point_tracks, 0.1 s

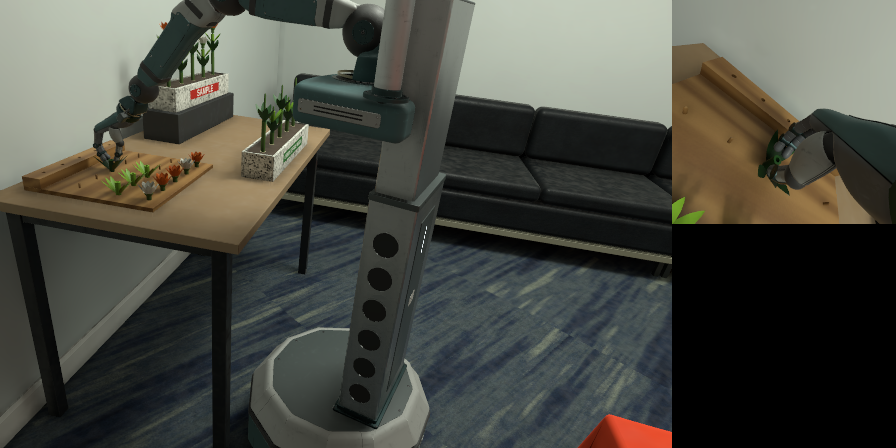R -649 -193 1335, -11 90 42, -96 -21 19, 21, tips 15 29 124, 23 65 126, 6 65 125. Base. Camera 1281, 11 -90 -43
0: (105.7, 114.4, 1.285)
1: (116.1, 157.2, 1.331)
2: (103.8, 154.7, 1.339)
3: (0.015, 0.029, 0.124)
4: (0.023, 0.065, 0.126)
5: (0.006, 0.065, 0.125)
base: (0.000, 0.000, 0.000)

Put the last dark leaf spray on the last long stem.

0: (105.9, 116.2, 1.287)
1: (116.2, 158.9, 1.333)
2: (103.8, 156.3, 1.341)
5: (0.007, 0.065, 0.125)
